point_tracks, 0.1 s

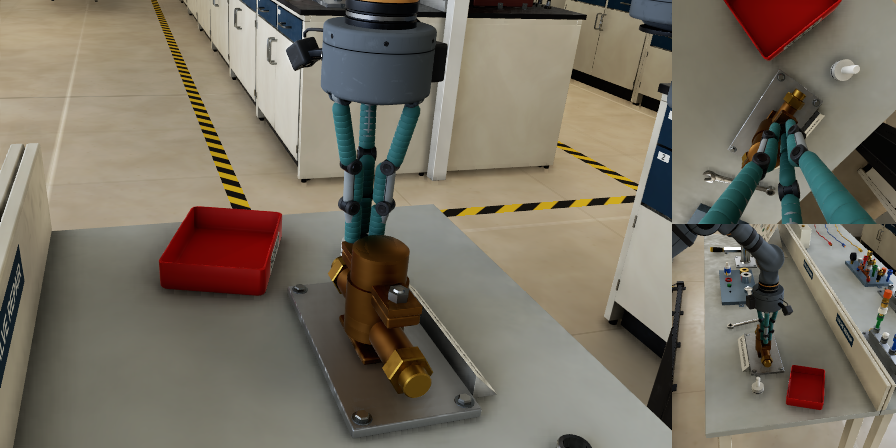R 28 3 675, -5 91 42, -8 -42 90, 12. Camera 396, 6 -91 -42
0: (372.4, 109.5, 0.624)
1: (364.9, 233.1, 0.660)
2: (361.3, 219.6, 0.689)

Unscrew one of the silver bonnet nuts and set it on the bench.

0: (371.5, 108.4, 0.624)
1: (361.0, 232.1, 0.660)
2: (363.3, 218.8, 0.689)
